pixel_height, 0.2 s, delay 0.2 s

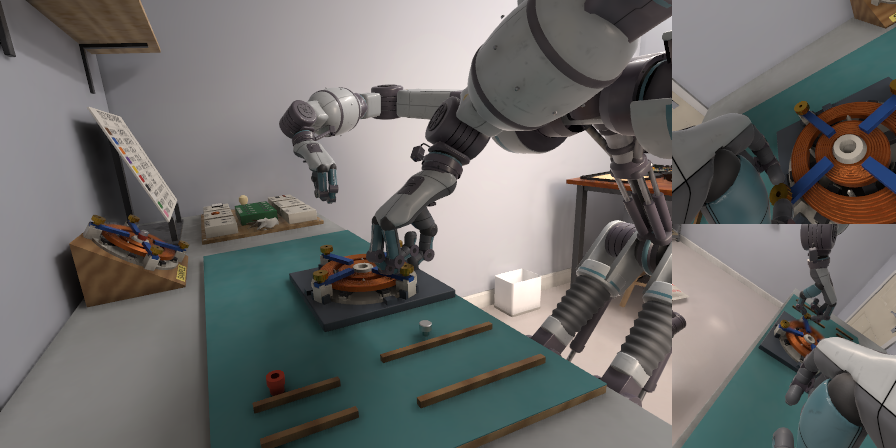R -44 189 983, 1 100 -1, 33 -1 -94, 17, tips 24 32 133, 25 84 135, 9 54 92. L 95 243 592, 2 100 -1, 85 -1 52, 8, tips 24 -37 133, 26 -77 135, 9 -54 84. Base. Camera 313, -2 25 97, 100 9 0

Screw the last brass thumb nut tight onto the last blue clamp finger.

R325202124500500500499t499501500i500500500m500500500 L404271068502583501492t501491496i502508496m500500497 B500500500
